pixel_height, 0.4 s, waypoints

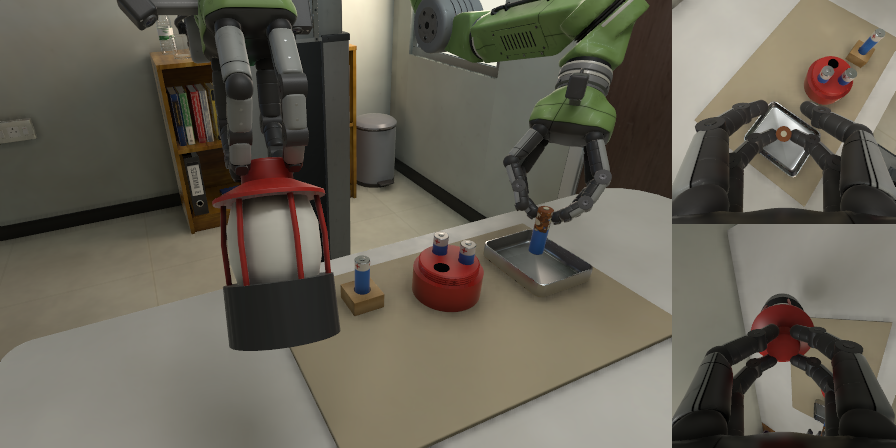R -59 134 334, 12 85 -52, -31 53 79, 10, tips 20 -12 144, 18 14 145, -18 14 145, -18 -16 145. L 249 269 495, -32 79 -52, -85 0 53, 34, tips 18 25 147, 18 -25 146, -18 -14 145, -18 14 145. Base. Camera 372, -1 50 87, 100 2 0

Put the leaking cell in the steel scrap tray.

R264159239500500500490t498520490i500467480m500467480r500536479 L541223082499500500499t500500500i500500500m500513495r500487495 B500500500
